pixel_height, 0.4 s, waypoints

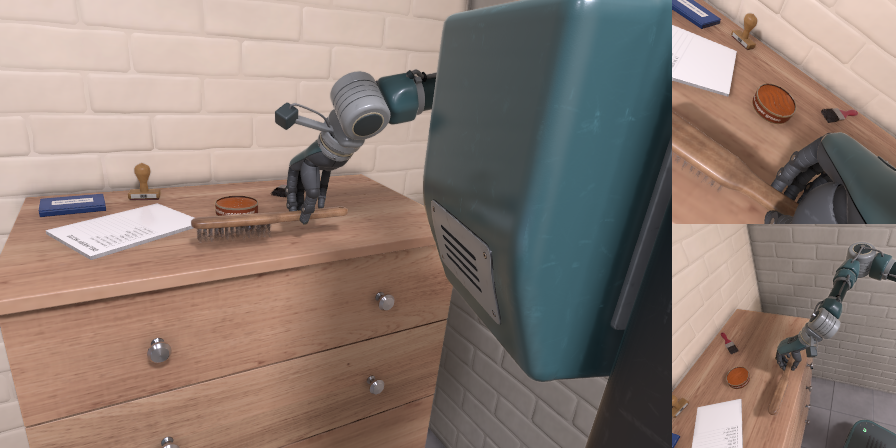R -45 255 719, -10 99 -4, -48 -1 88, 14, tips 16 31 124, 22 60 126, 4 60 125, -12 60 121, -27 56 109. Camera 310, 2 35 94, 100 -6 0

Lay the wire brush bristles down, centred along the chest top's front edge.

R299222037500499501486t499529487i498482492m500491496r500497499l500499500
